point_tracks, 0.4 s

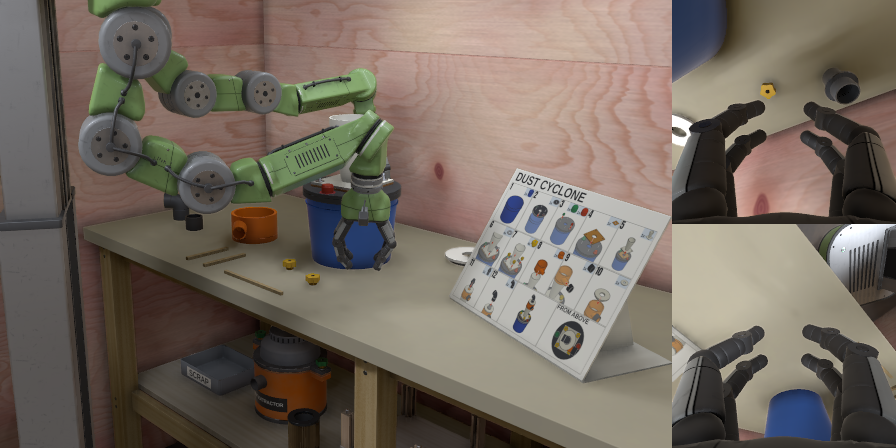R 53 68 1569, -3 90 43, -100 -5 5, 39, tips 18 -28 146, 18 28 146, -18 28 146, -18 -27 147. L 105 -111 2116, 17 94 29, -26 -24 94, 40, tips 18 28 147, 18 -28 147, -18 -28 147, -18 28 146. Base. Camera 594, 0 -96 -27
0: (364.9, 201.4, 1.518)
1: (377.4, 258.7, 1.568)
2: (347.0, 257.0, 1.571)
3: (0.018, -0.028, 0.146)
4: (0.018, 0.028, 0.146)
5: (-0.018, 0.028, 0.146)
6: (-0.018, -0.027, 0.147)
10: (367.9, 136.4, 2.082)
11: (371.6, 178.7, 2.145)
12: (378.6, 183.0, 2.088)
13: (0.018, 0.028, 0.147)
14: (0.018, -0.028, 0.147)
15: (-0.018, -0.028, 0.147)
16: (-0.018, 0.028, 0.146)
base: (0.000, 0.000, 0.000)

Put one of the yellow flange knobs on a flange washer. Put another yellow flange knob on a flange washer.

0: (339.1, 194.3, 1.589)
1: (351.6, 248.6, 1.642)
2: (322.6, 248.3, 1.639)
5: (-0.018, 0.028, 0.147)
6: (-0.018, -0.028, 0.147)
10: (370.9, 159.2, 2.064)
11: (373.2, 200.5, 2.130)
12: (382.1, 205.9, 2.076)
13: (0.018, 0.028, 0.146)
